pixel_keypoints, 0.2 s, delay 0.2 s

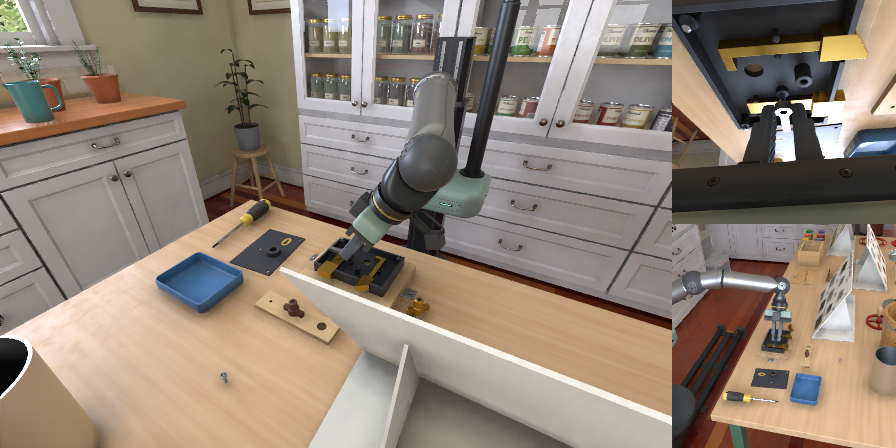R 26 48 575, -45 59 68, -51 46 -73, 14. Base. Camera 397, -1 -85 -52

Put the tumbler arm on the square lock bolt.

R547481505515536496511544514 B500500500
